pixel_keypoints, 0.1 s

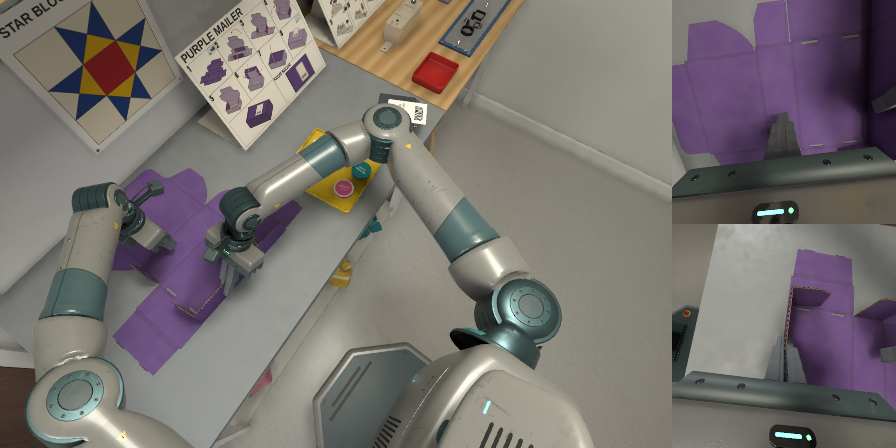R -262 153 881, -31 70 64, -80 -56 23, 3. L -412 48 907, 5 32 94, 81 54 -23, 0. Base. Camera 911, 1 -41 -91

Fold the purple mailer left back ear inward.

R397545501393597502388591500 L304508499339542493323522503 B500500500
